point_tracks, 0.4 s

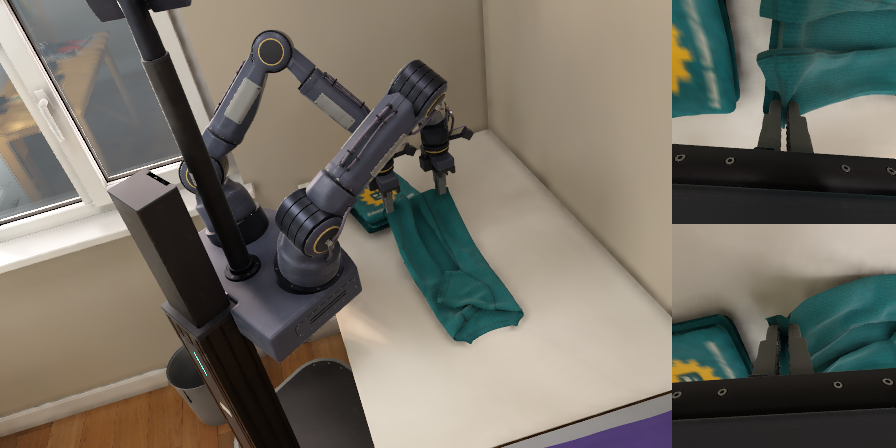R 285 -98 1541, 20 77 60, 30 54 -79, 8. L 142 -46 1523, 21 77 60, 30 54 -79, 5. Base. Camera 1048, -20 -77 -60
0: (435.5, 149.6, 1.469)
1: (437.4, 184.6, 1.552)
2: (441.9, 189.6, 1.530)
10: (380.7, 168.9, 1.450)
11: (389.5, 208.2, 1.513)
12: (386.1, 203.4, 1.533)
base: (0.000, 0.000, 0.000)

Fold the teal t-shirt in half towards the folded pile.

0: (426.0, 136.9, 1.473)
1: (428.1, 172.6, 1.556)
2: (433.0, 177.3, 1.534)
10: (372.3, 157.5, 1.449)
11: (381.0, 196.8, 1.514)
12: (378.0, 193.1, 1.530)
